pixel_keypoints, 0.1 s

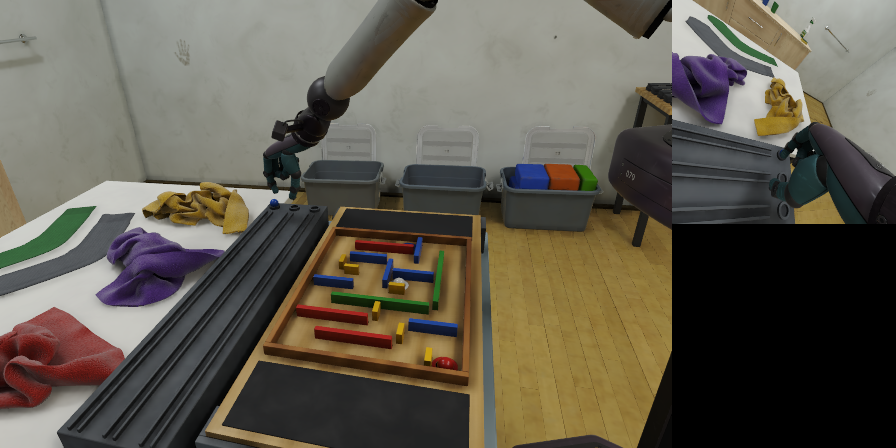R -111 -71 963, 1 87 49, -80 -29 53, 20, tips 15 22 124, 16 71 125, 6 43 74, -10 40 66, -21 39 60. Base. Camera 481, -6 -89 -45

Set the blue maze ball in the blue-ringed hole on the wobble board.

R430370555444451547429445549t500500500i500500500m500500500r500500500l500500499 B500500500
